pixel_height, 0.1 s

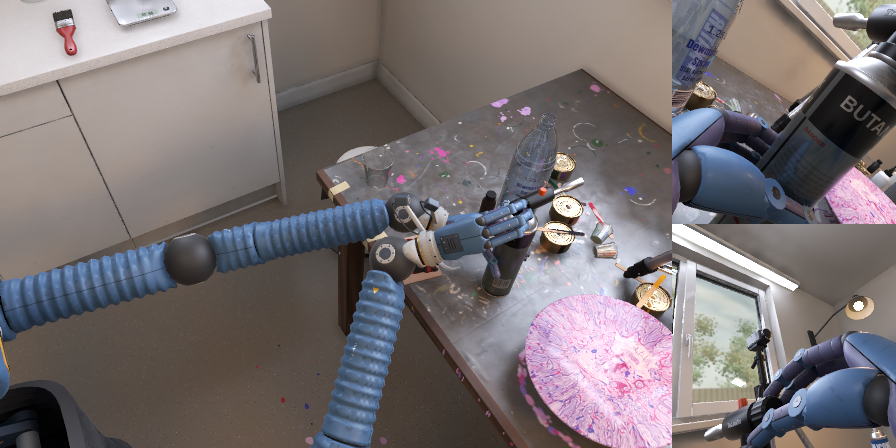R 313 766 656, 89 1 46, 31 -75 -58, 27, tips 14 19 145, 23 62 143, 6 61 143, -10 53 137. L 340 928 656, 56 14 -82, -83 0 -56, 66, tips 15 0 145, 23 -80 142, 6 -81 142, -11 -84 137. Camera 1033, 0 78 63, 100 1 0

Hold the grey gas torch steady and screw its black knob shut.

R513208267526500514485t502530498i497478491m500487494r500500500 L507261105500501500485t501474502i499518496m500511497r500507499
